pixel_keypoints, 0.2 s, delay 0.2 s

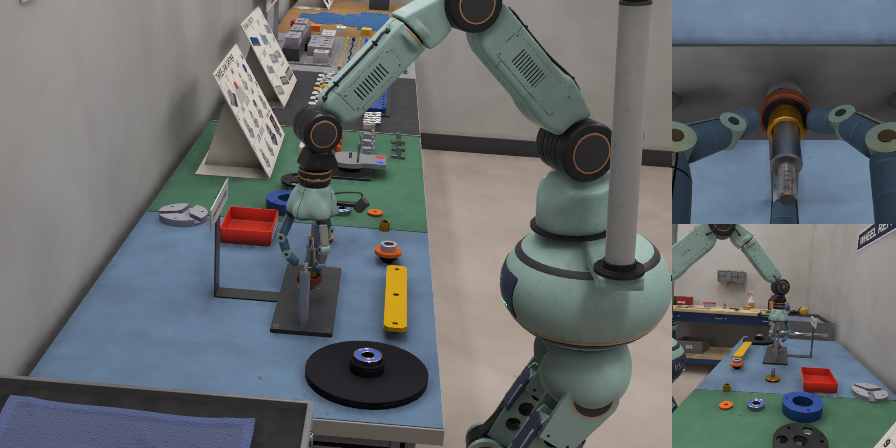R -49 66 1799, -6 93 35, -55 26 -79, 39, tips 0 -28 146, 24 14 147, -24 14 146. Base. Camera 1648, 6 -93 -36

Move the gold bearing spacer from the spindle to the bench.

R476467501481550500465563503t500505500i498499500m502499500
